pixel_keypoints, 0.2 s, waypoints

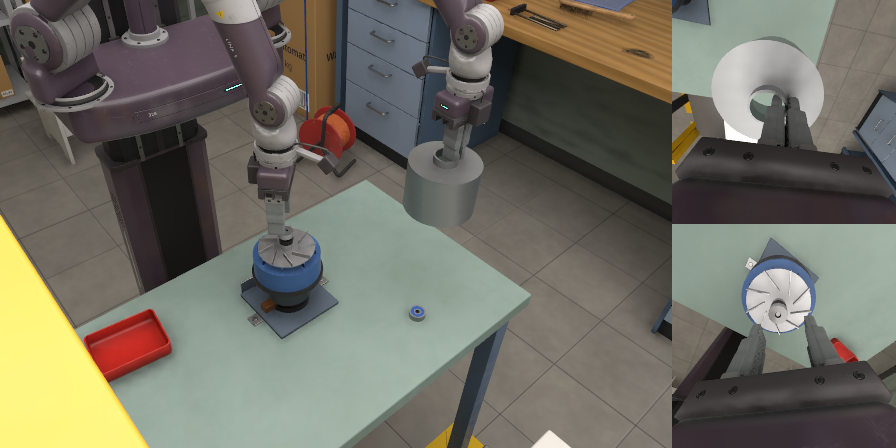R -99 -13 1017, -3 76 65, -8 65 -76, 50. L 209 -128 1042, -2 75 66, 77 -41 49, 8. Base. Camera 886, 2 -75 -66

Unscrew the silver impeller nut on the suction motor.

R447399504453466504445504505 L643323531635407527628413531 B500500500
